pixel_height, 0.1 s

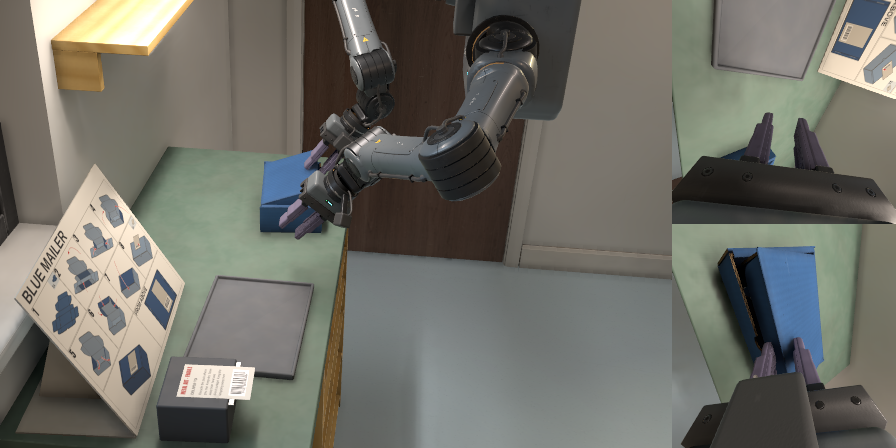R -19 891 1731, -61 79 -7, -79 -62 -1, 27. L -57 867 1433, -66 74 14, -75 -65 -6, 30. Base. Camera 993, 2 51 86, 100 -3 0

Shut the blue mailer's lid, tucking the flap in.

R315169096501501503508 L286228125496498513500 B500500500
